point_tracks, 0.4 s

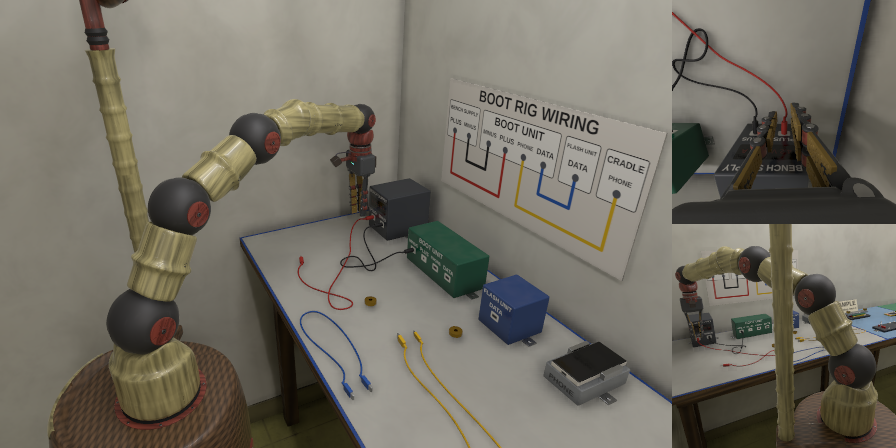R 75 -50 1465, 2 89 46, -46 -40 79, 22. Base. Camera 1529, -2 -89 -45
0: (359.3, 170.3, 1.411)
1: (362.7, 209.5, 1.448)
2: (355.8, 204.4, 1.482)
base: (0.000, 0.000, 0.000)

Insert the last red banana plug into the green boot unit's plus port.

0: (341.5, 173.2, 1.370)
1: (347.3, 212.7, 1.413)
2: (336.5, 208.9, 1.437)
